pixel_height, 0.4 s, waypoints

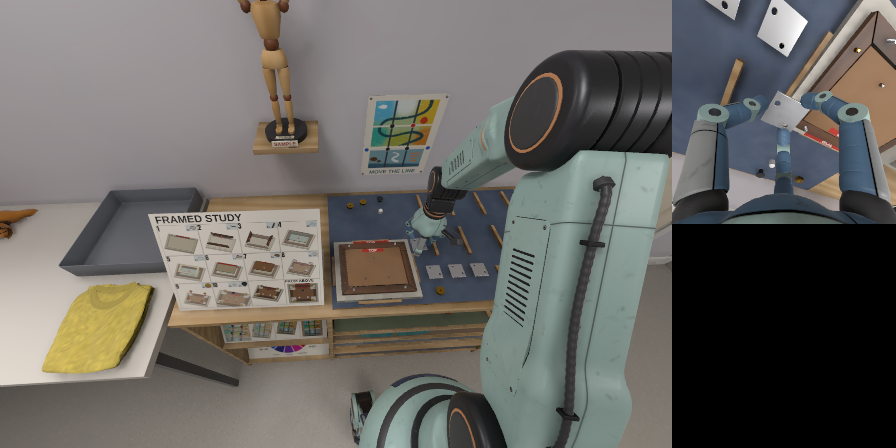R 259 652 423, 0 100 -1, -100 0 -9, 43, tips 0 -28 146, 28 14 147, -26 14 146. Base. Camera 737, 0 80 61, 100 0 0

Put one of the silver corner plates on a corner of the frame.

R400241072500499500485t500502499i493499499m506499498 B500500500
